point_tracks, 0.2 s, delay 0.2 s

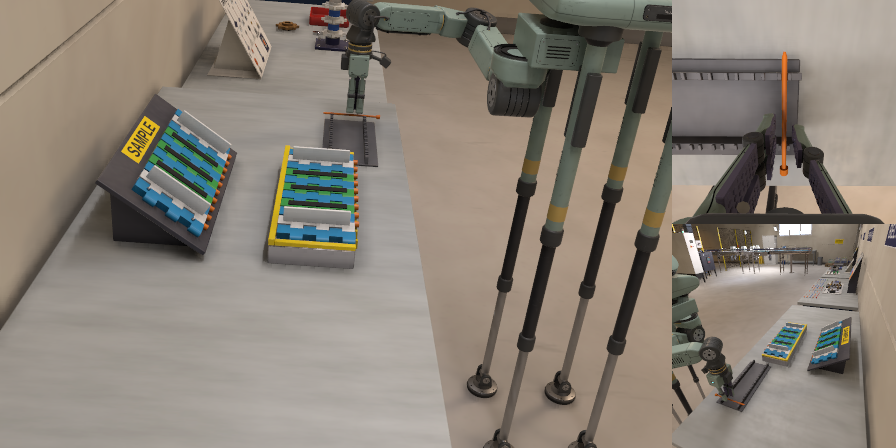R 52 -325 2139, -7 88 47, 1 -47 88, 18. Base. Camera 769, 7 -88 -47
0: (357.8, 61.0, 2.083)
1: (354.0, 106.3, 2.123)
2: (353.9, 101.6, 2.156)
base: (0.000, 0.000, 0.000)

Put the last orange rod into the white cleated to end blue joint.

0: (356.8, 71.3, 2.097)
1: (353.1, 116.1, 2.137)
2: (352.9, 111.3, 2.170)
